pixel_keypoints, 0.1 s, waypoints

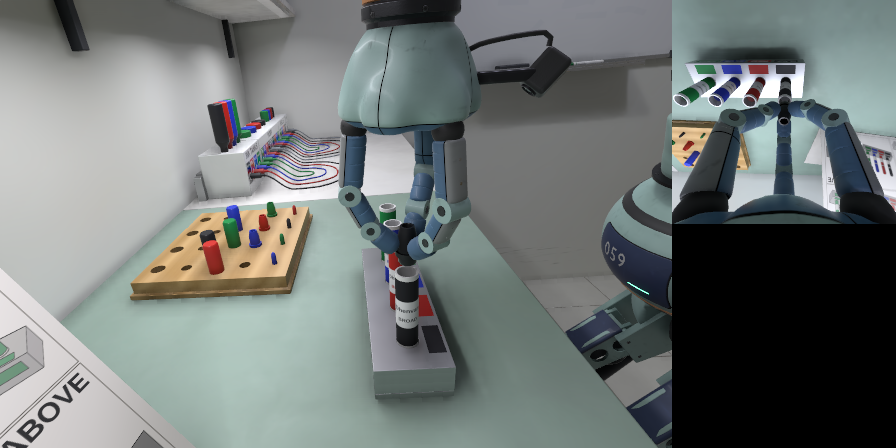R 57 9 286, 8 89 44, -52 41 -75, 11, tips 0 -13 147, 12 7 146, -11 6 147. Base. Camera 277, -9 -91 -41

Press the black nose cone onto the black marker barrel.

R566318546573534512564551541t500508496i492496495m510494495 B500500500
